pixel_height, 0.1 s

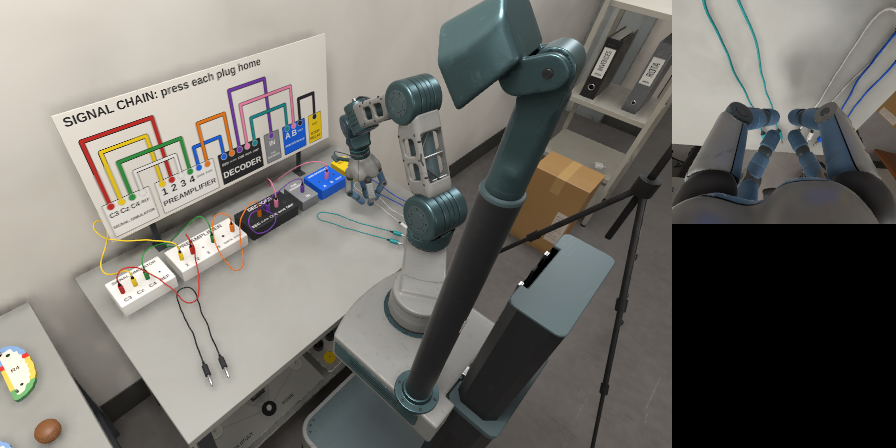R 153 868 1025, 25 97 -8, 94 -22 24, 23, tips 0 -21 157, 21 0 157, 0 21 157, -21 0 157. Base. Camera 965, 4 70 72, 100 -6 0

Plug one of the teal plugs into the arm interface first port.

R379209083482491473500t500500500i500500500m500500500r500500500 B500500500
